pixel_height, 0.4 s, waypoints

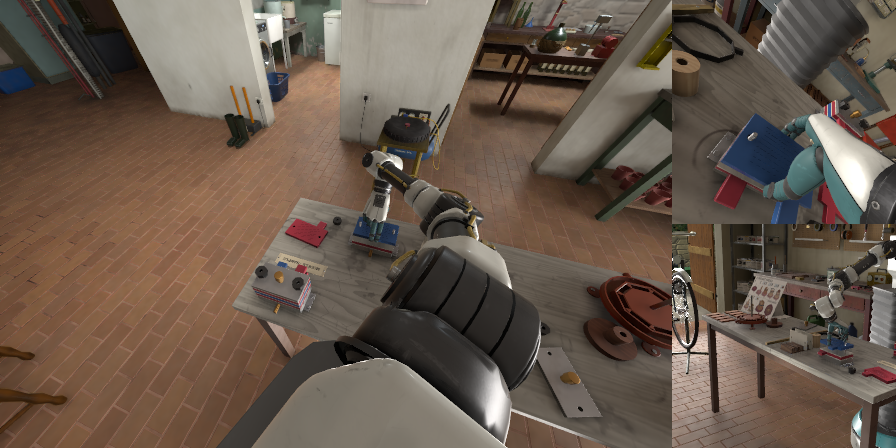R 146 631 524, -2 100 1, -33 0 -95, 79, tips 15 -1 125, 24 93 125, 6 93 126, -10 43 55, -22 42 51. Base. Head -50 49. Camera 729, 0 76 66, 100 0 0

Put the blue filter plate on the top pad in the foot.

R376230087500500500485t501535498i499483501m500483498r500500500l501499501 B500500500 E500500
